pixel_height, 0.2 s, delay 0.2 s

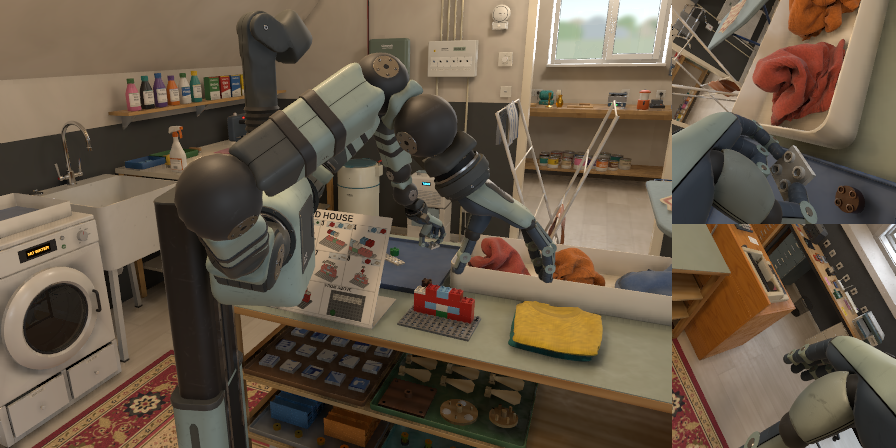R 196 259 600, 0 100 0, 99 0 -12, 81, tips 13 -10 103, 18 89 104, 3 90 105, -11 90 102. L 271 559 1463, -1 100 -1, -84 -1 -54, 17, tips 14 -19 91, 14 -58 91, 5 -38 54, -8 -35 48. Base. Camera 701, -1 31 95, 100 2 0

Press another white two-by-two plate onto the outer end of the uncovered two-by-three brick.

R499267441500500500500 L450257142500474499485t500498499i500504499m500500500r500500500 B500500500
